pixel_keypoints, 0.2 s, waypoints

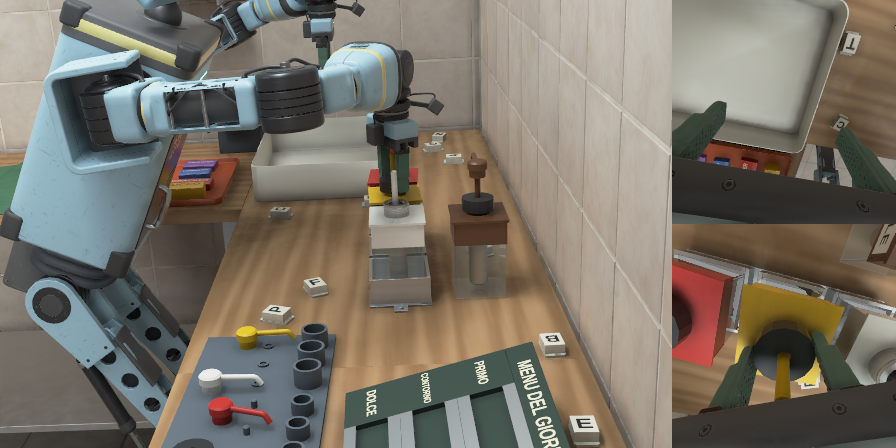R 107 -78 1742, 6 94 33, 43 28 -86, 54. L -25 -359 2204, 6 94 33, -4 33 -94, 110. Base. Camera 684, -6 -94 -33

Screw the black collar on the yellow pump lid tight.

R554339500550428499563442501 L484191500487277500490262500 B499500500
